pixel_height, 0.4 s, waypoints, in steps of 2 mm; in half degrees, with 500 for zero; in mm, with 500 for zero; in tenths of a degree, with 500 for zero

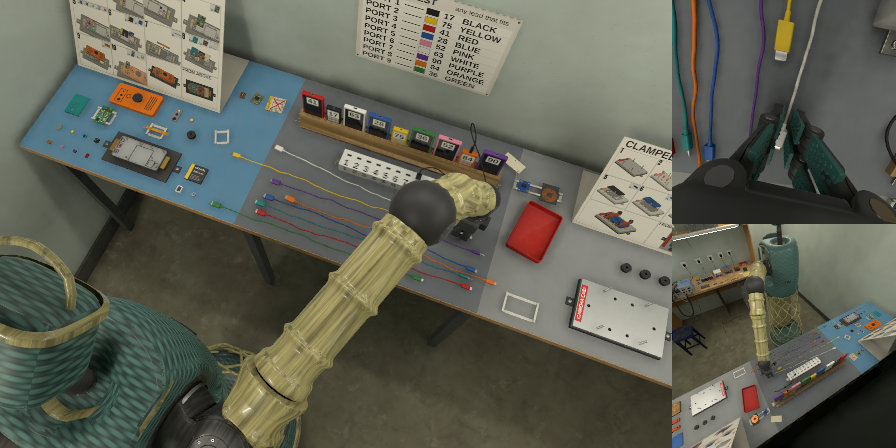R 381 1417 555, 0 100 1, 48 0 88, 12. Base. Camera 2242, 0 93 38, 100 0 0

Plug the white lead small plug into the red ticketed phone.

R449213464526524493488
